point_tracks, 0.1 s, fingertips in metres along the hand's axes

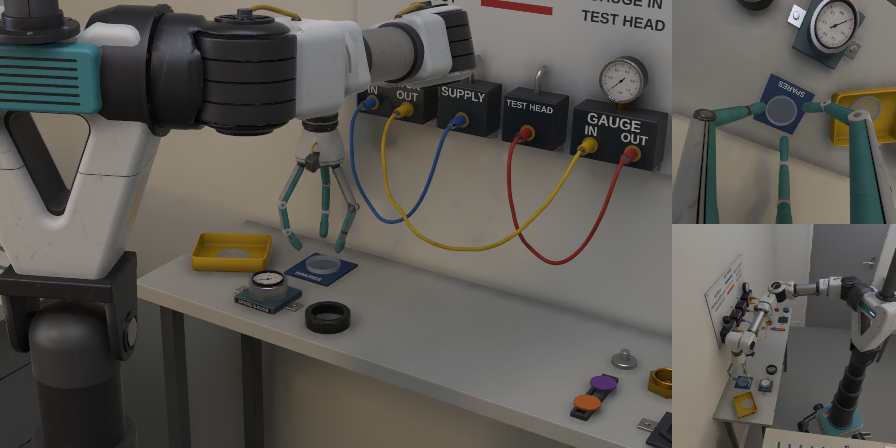R -26 29 1909, 0 92 40, -78 -25 57, 63, tips 0 -38 200, 33 19 199, -33 19 200. Base. Camera 841, 0 -92 -40
0: (319.5, 174.2, 1.861)
1: (338.8, 246.3, 1.886)
2: (300.9, 233.7, 1.933)
3 thumb: (0.000, -0.038, 0.200)
4 index: (0.033, 0.019, 0.199)
5 middle: (-0.033, 0.019, 0.200)
base: (0.000, 0.000, 0.000)

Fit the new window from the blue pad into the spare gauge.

0: (320.9, 180.0, 1.865)
1: (341.0, 252.2, 1.889)
2: (301.5, 238.9, 1.938)
3 thumb: (0.000, -0.040, 0.200)
4 index: (0.036, 0.020, 0.199)
5 middle: (-0.036, 0.020, 0.200)
